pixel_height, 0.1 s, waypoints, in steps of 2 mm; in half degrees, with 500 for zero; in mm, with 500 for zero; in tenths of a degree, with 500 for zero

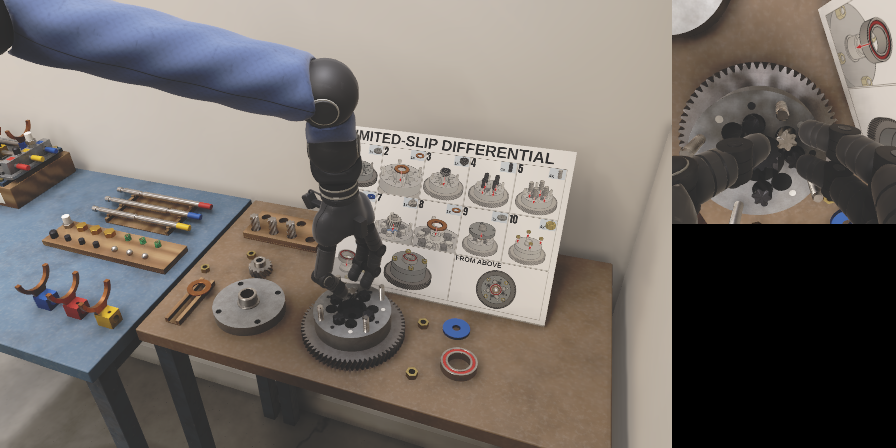R -10 637 742, 5 100 3, 74 -6 67, 21, tips 0 -22 177, 15 21 178, -15 21 179. Base. Camera 1524, -3 57 82, 100 6 0

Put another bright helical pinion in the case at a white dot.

R349267459500500500499t500500500i500500500m500500500 B500500500
